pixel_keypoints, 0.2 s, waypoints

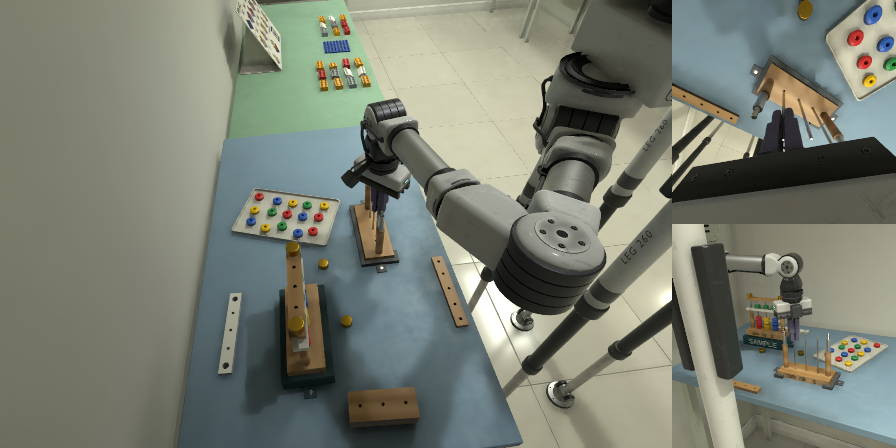R 97 -38 808, 4 66 75, -79 -44 43, 4. Base. Camera 1521, -4 -67 -75

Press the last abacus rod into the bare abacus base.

R545412502545477504538471500 B500500500
